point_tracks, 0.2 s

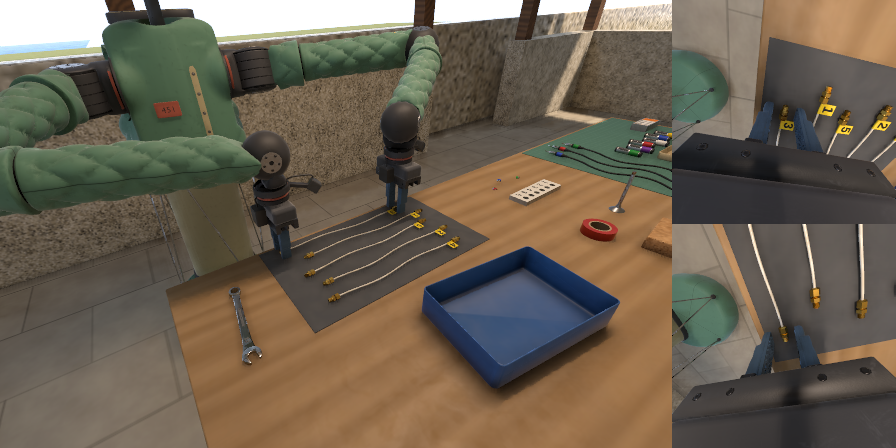R -115 52 701, 5 84 54, 52 44 -74, 30. L 152 -48 830, 5 84 54, 51 44 -74, 30. Camera 1232, -5 -84 -54
0: (272.5, 197.8, 0.636)
1: (276.8, 241.5, 0.719)
2: (286.0, 252.9, 0.682)
10: (397.3, 159.4, 0.765)
11: (401.3, 208.0, 0.811)
12: (388.6, 200.1, 0.848)

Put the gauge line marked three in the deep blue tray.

0: (272.4, 197.7, 0.635)
1: (279.3, 244.8, 0.707)
2: (283.0, 249.4, 0.692)
10: (397.3, 159.2, 0.765)
11: (397.3, 205.4, 0.822)
12: (392.2, 202.3, 0.837)
